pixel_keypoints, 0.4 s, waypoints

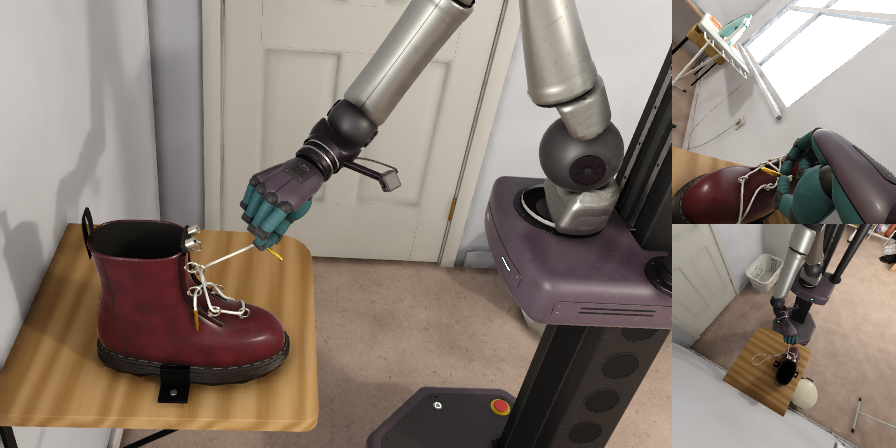R -106 35 914, -52 83 20, -31 4 -95, 0, tips 17 38 106, 19 52 108, 6 44 65, -10 42 58, -21 41 53. Base. Camera 748, 11 -80 -59

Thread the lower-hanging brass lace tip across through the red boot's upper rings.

R477452466421538484411533488t501503499i501495497m500500500r500500500l500500500 B500500500
